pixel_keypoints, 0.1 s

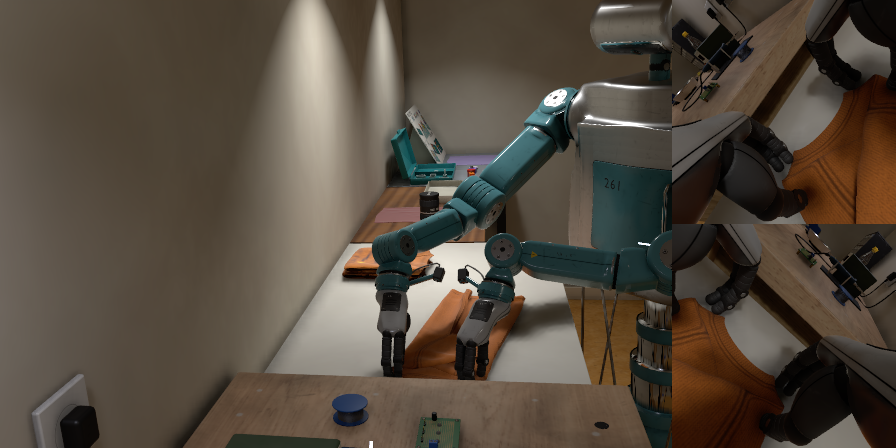R 115 263 1310, 7 96 25, -26 26 -93, 34, tips 15 22 124, 21 71 125, 4 71 125. L 246 269 1250, 7 96 25, 57 -25 78, 34, tips 15 -23 124, 21 -71 125, 4 -72 126. Base. Camera 609, -7 -97 -25

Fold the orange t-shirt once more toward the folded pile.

R557621502563703499559719505t500504500i500496500m500495500 L636634502643719499632735504t500496500i500504500m500505500 B500500500
